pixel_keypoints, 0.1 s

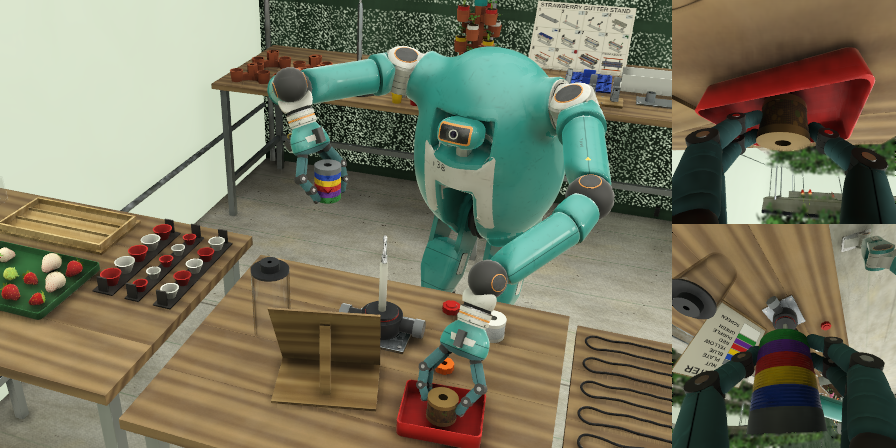R -20 -70 1555, 32 94 14, 71 -33 62, 46, tips 0 -32 145, 12 32 147, -12 32 147. L 198 322 1340, -34 94 -3, 82 28 -50, 48, tips 0 34 145, 12 -30 147, -12 -32 146. Base. Camera 975, 1 -87 -49

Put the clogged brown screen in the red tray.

R471368500481455503499443497t500514497i500490498m500488498 L629673503619774505593756500t500491498i500508499m500508498 B500500500
